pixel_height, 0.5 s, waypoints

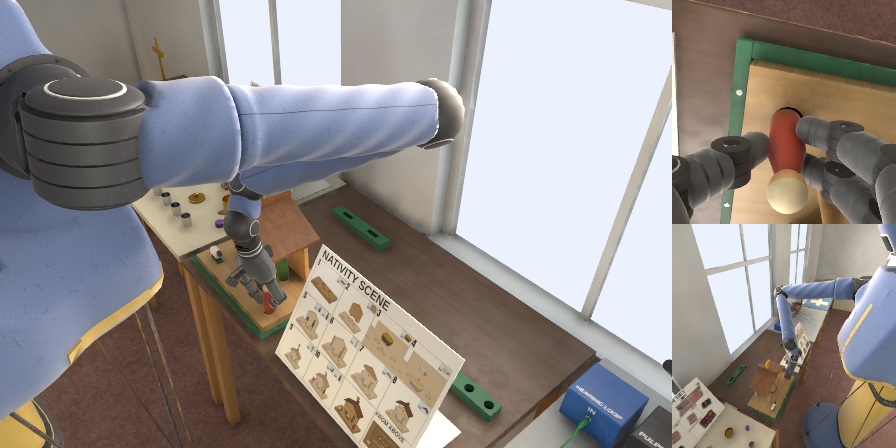R -177 975 998, 13 98 14, -72 -1 70, 17, tips 0 -21 176, 15 18 178, -15 18 178. Base. Camera 1048, 0 60 80, 100 1 0

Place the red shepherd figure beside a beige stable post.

R268299065500500500485t500511496i500492497m500490497 B500500500
